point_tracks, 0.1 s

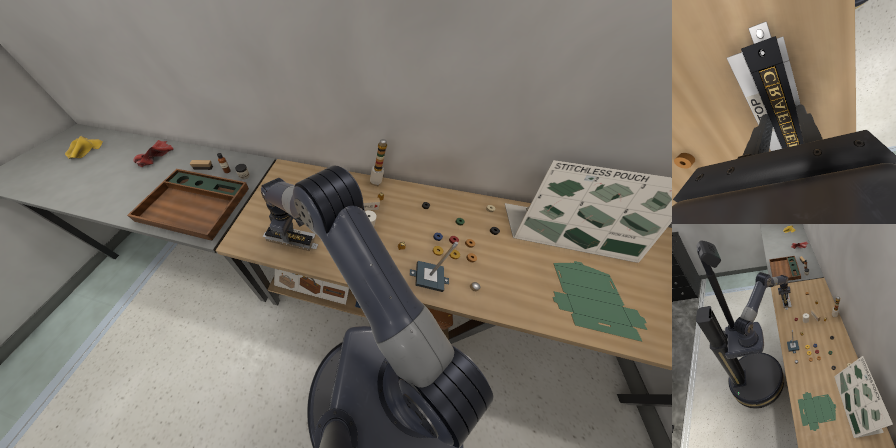R -180 39 846, 0 60 80, -25 77 -58, 37. Base. Camera 745, 0 -60 -80
0: (281.3, 213.1, 0.750)
1: (290.1, 227.4, 0.862)
2: (284.3, 239.5, 0.829)
base: (0.000, 0.000, 0.000)

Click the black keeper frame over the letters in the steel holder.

0: (281.9, 215.5, 0.758)
1: (288.8, 233.1, 0.860)
2: (286.8, 237.3, 0.848)
